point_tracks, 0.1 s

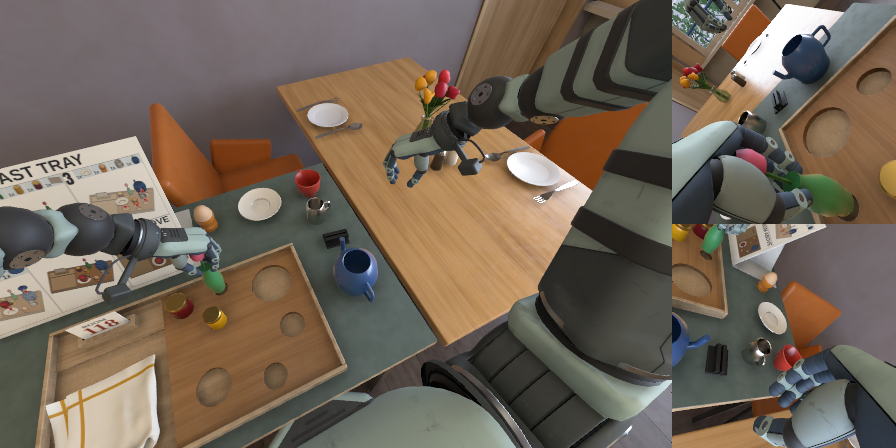R 131 -87 564, 0 61 80, -92 -32 24, 20, tips 13 23 105, 18 56 106, 3 55 105, -10 56 102. L -246 82 543, 2 62 78, -84 43 -32, 11, tips 13 -25 104, 19 -49 105, 3 -48 105, -11 -44 102. Base. Head -26 53. Camera 603, 0 -60 -80
0: (415.0, 125.5, 0.469)
1: (411.2, 181.7, 0.560)
2: (391.5, 176.0, 0.569)
3: (0.013, 0.023, 0.105)
4: (0.018, 0.056, 0.106)
5: (0.003, 0.055, 0.105)
6: (-0.010, 0.056, 0.102)
10: (176.1, 228.1, 0.449)
11: (197.2, 270.4, 0.538)
12: (213.1, 262.6, 0.548)
13: (0.013, -0.025, 0.104)
14: (0.019, -0.049, 0.105)
15: (0.003, -0.048, 0.105)
16: (-0.011, -0.044, 0.102)
base: (0.000, 0.000, 0.000)
head: (-0.457, 0.926)

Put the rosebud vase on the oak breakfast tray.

0: (415.1, 125.5, 0.469)
1: (411.4, 181.7, 0.560)
2: (391.6, 176.0, 0.569)
3: (0.013, 0.022, 0.104)
4: (0.018, 0.055, 0.106)
10: (172.9, 227.8, 0.454)
11: (196.8, 268.4, 0.545)
12: (207.2, 263.4, 0.551)
13: (0.015, -0.043, 0.098)
14: (0.017, -0.038, 0.101)
15: (0.003, -0.042, 0.103)
